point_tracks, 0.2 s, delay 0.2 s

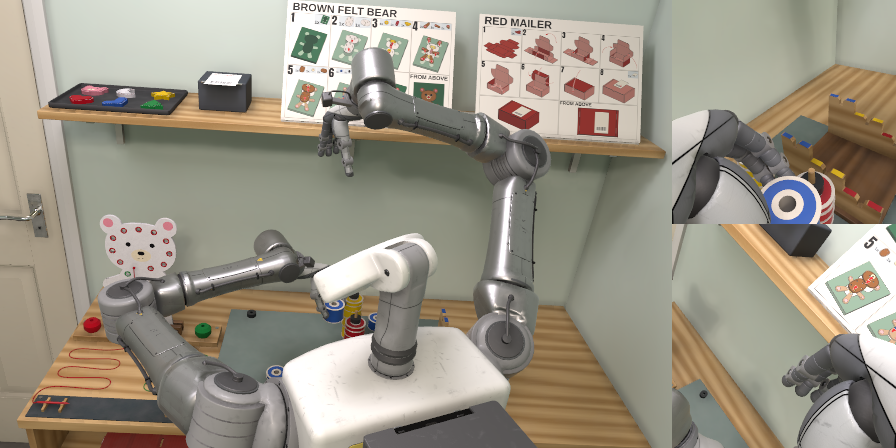R -2 -135 1195, -7 89 45, -37 -44 82, 104, tips 9 -10 133, 25 112 135, 7 113 135, -11 113 131. L -7 206 1410, 33 92 20, -52 36 -77, 48, tips 13 -18 134, 25 -82 135, 7 -82 135, -11 -46 60. Base. Camera 1058, 7 -89 -46
0: (338.1, 103.6, 1.141)
1: (345.4, 170.2, 1.145)
2: (323.8, 149.5, 1.246)
3: (0.009, -0.010, 0.133)
4: (0.025, 0.112, 0.135)
5: (0.007, 0.113, 0.135)
6: (-0.011, 0.113, 0.131)
10: (316.1, 261.8, 1.386)
11: (325.0, 311.9, 1.384)
12: (339.4, 299.1, 1.436)
13: (0.013, -0.018, 0.134)
14: (0.025, -0.082, 0.135)
15: (0.007, -0.082, 0.135)
16: (-0.011, -0.046, 0.060)
base: (0.000, 0.000, 0.000)

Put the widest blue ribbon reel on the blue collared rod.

0: (338.2, 103.6, 1.141)
1: (345.4, 170.2, 1.145)
2: (323.8, 149.5, 1.246)
10: (339.0, 268.8, 1.313)
11: (347.6, 321.0, 1.312)
12: (361.2, 311.0, 1.351)
13: (0.013, -0.030, 0.133)
14: (0.025, -0.077, 0.134)
15: (0.007, -0.076, 0.134)
16: (-0.011, -0.046, 0.061)
